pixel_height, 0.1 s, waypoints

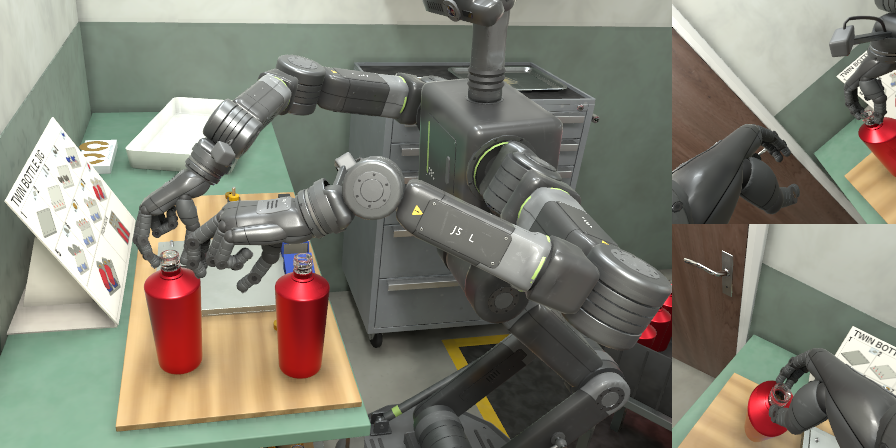R -234 540 902, 4 96 -26, -98 -1 -19, 28, tips 16 23 125, 24 67 125, 6 66 126, -10 43 56, -22 42 50. L -119 449 716, -43 91 -1, 90 43 2, 40, tips 15 -19 124, 24 -75 126, 7 -74 125, -10 -40 66, -21 -39 59. Base. Camera 762, 2 46 89, 100 -5 0

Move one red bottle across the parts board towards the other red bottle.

R167240252500499500526t500489499i500514500m500515499r500498505l500498505 L223272313t500500500i500500499m500500500r500500499l501500500 B500500500
